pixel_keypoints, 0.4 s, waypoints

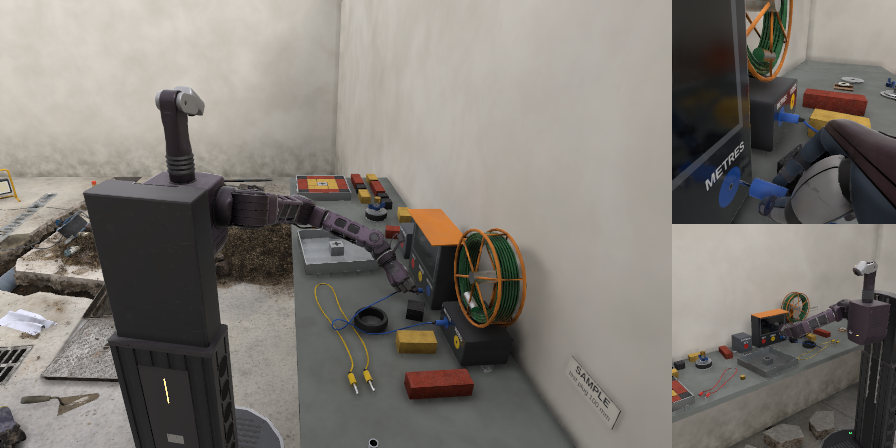R 249 207 1276, 62 73 28, 8 30 -95, 4, tips 14 27 105, 13 49 106, 5 38 54, -9 36 48, -18 35 44. Base. Camera 776, 4 -90 -43

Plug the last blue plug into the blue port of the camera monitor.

R557557500577596498579599505t501511497i501489497m500500500r500500500l501499500 B500500500
